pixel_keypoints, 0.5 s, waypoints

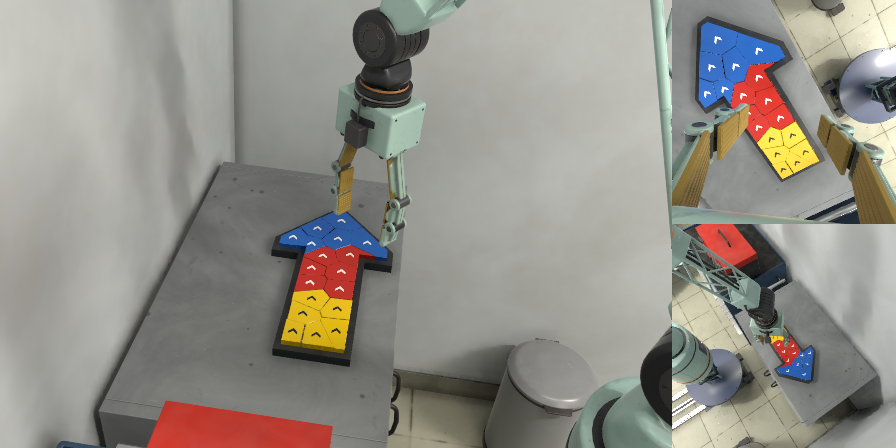R 52 -12 1196, -9 79 61, 69 49 -54, 102. Base. Camera 886, 8 -80 -60

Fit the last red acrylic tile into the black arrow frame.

R553398474513458482576519467 B500500500
